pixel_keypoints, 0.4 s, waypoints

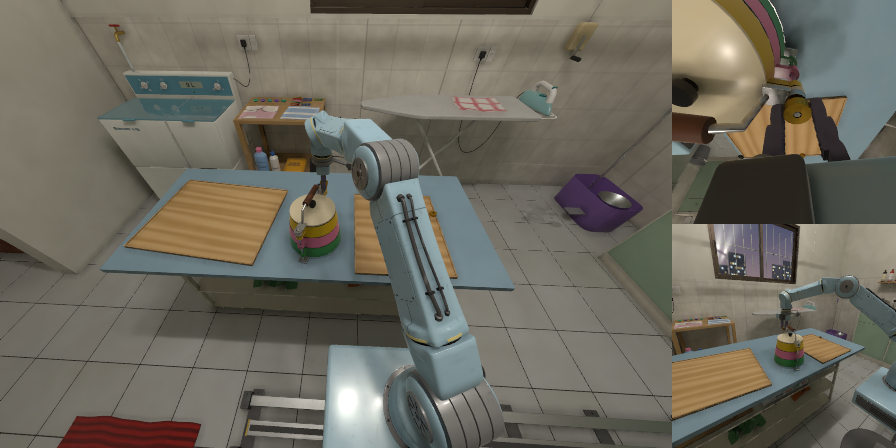R -44 -142 790, -1 68 74, -7 -73 68, 26. Base. Camera 675, 0 -67 -74

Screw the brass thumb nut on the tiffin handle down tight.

R482392505480441514487435496 B500500500
